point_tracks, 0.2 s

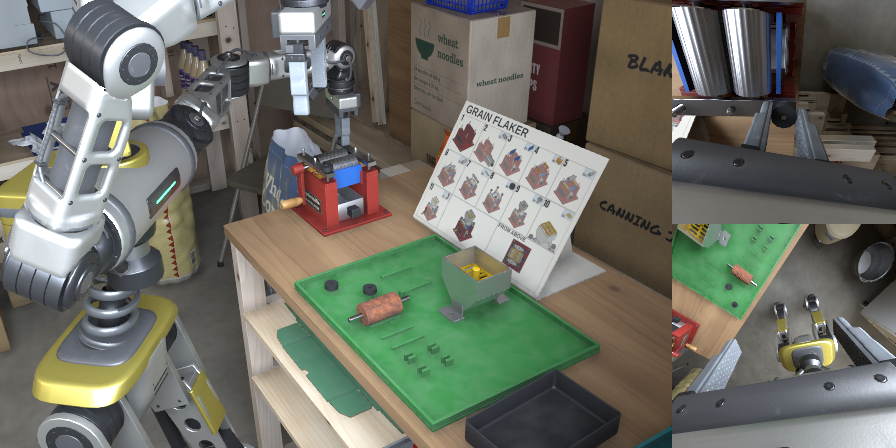R -35 -186 1000, 5 88 48, -18 48 -86, 110. L 17 -214 1772, 5 88 48, -31 -44 84, 28. Base. Camera 817, -5 -88 -48
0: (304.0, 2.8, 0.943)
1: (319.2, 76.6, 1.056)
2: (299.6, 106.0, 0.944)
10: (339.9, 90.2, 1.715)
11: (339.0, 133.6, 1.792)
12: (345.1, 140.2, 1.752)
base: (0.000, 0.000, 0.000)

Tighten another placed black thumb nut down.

0: (304.1, 2.8, 0.943)
1: (319.2, 76.6, 1.056)
2: (299.6, 106.1, 0.944)
10: (340.0, 90.2, 1.714)
11: (340.8, 135.5, 1.780)
12: (343.3, 138.3, 1.763)
